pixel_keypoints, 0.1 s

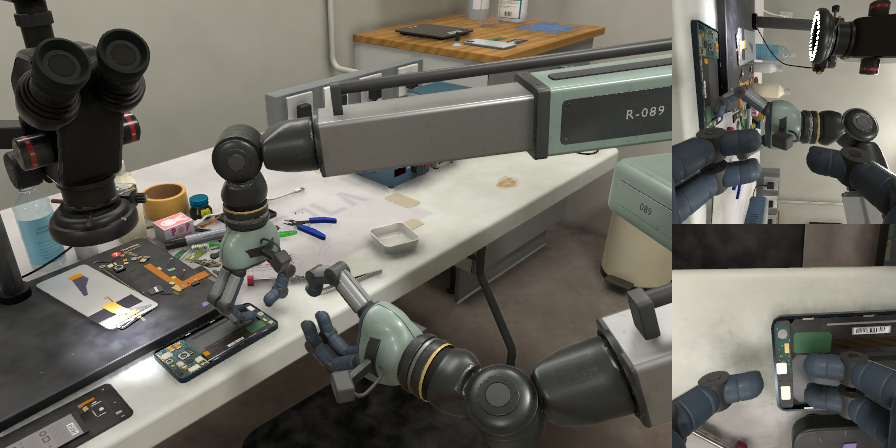R -113 128 845, 3 89 46, -71 34 -61, 26, tips 0 -22 128, 12 21 130, -12 21 130. L -30 90 661, -73 -29 62, -4 -88 -47, 30, tips 0 24 129, 12 -23 130, -12 -23 130. Camera 509, -3 -89 -46

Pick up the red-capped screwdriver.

R414529504433626502411645506t500500501i500500501m500500501 L555683500471592502474641498t500500500i500500500m500500500
